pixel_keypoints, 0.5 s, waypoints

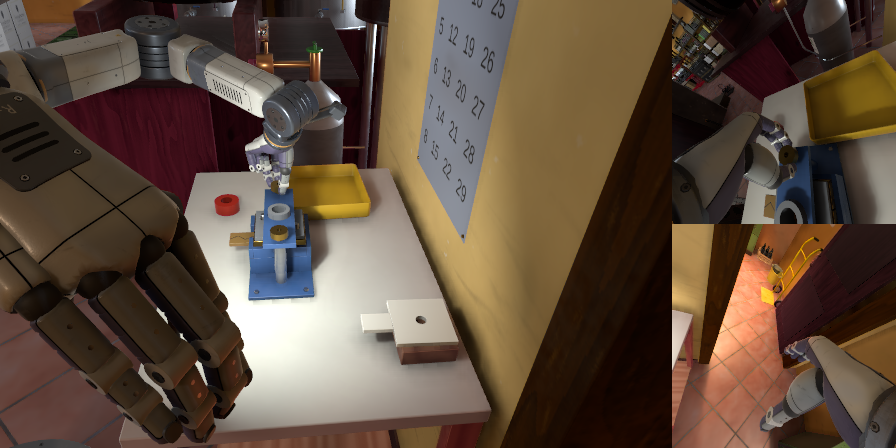R -108 63 257, -3 83 56, 92 23 -30, 96, tips 15 -12 123, 21 106 124, 4 106 125, -13 107 122, -28 104 102. L -118 -82 958, -2 83 56, 50 49 -71, 22, tips 15 -27 124, 24 -65 126, 6 -64 125, -10 -43 56, -22 -42 51. Base. Camera 598, 3 -83 -56

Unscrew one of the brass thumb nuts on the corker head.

R244366503225626502394725502 L440357501444449493441429509t500508500i500492500m500492500r500501502l500500500 B500500500
